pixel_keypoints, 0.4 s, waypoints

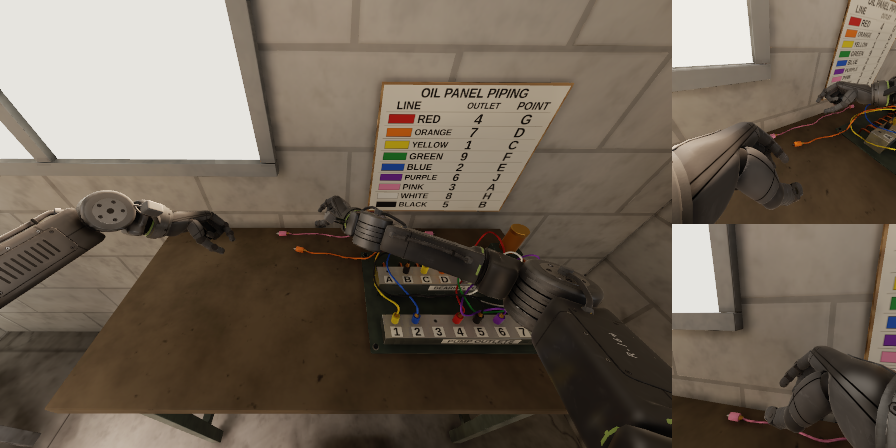R -43 -22 647, -69 29 67, 14 -84 52, 17, tips 13 19 104, 13 60 105, 5 37 62, -8 34 55, -18 33 50. L -244 42 537, 62 70 35, -20 57 -80, 17, tips 13 -19 104, 13 -60 105, 5 -37 63, -9 -33 56, -18 -33 50. Base. Head 0 42. Camera 569, 0 -74 -67

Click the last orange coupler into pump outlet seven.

R517462500483493503485480496t500500500i500500500m500500500r500500500l500500500 L345468498384536494396517504t500501500i500500500m500500500r500500500l500500500 B500535500
